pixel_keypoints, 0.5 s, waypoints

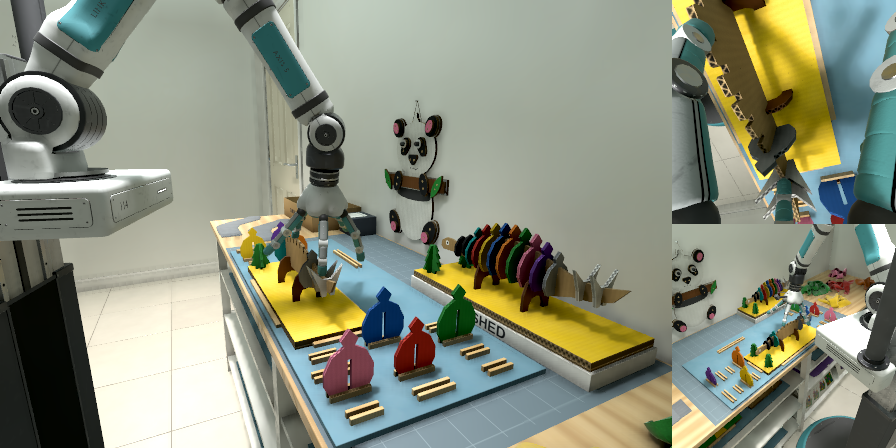R -35 54 796, -7 92 38, 66 33 -68, 158, tips 0 -92 146, 111 -36 131, 53 73 147, -53 73 146, -109 -35 133. Base. Camera 371, -1 -97 -22

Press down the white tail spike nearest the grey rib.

R485454498459512495509554501t500514505i502499497m499500500r502499502l497499497 B500500500
